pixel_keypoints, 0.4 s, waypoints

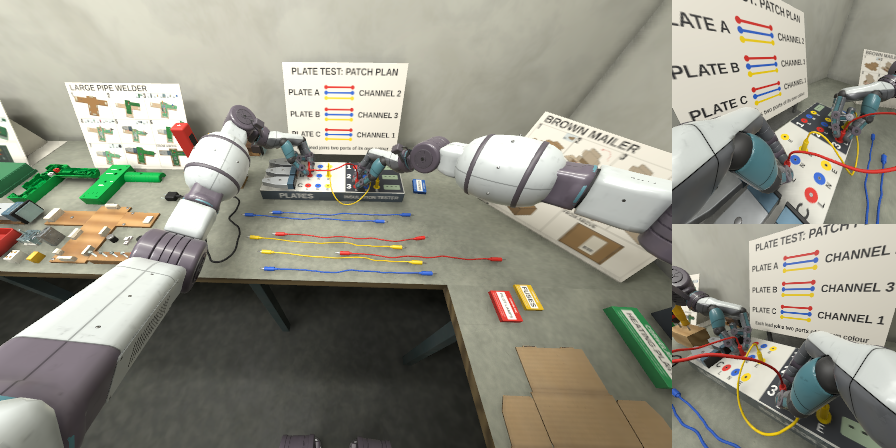R 76 -146 768, -60 59 54, -21 -77 60, 0, tips 20 45 153, 24 71 155, 9 56 78. L -103 -197 807, 48 80 35, -62 59 -51, 0, tips 22 -46 153, 24 -71 154, 9 -56 78. Base. Camera 1351, 0 -63 -78

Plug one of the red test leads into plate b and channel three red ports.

R546395497522437497520431497t504525490i504476490m500500501 L452370497469418498473414498t502480493i503519493m500500500 B500500500
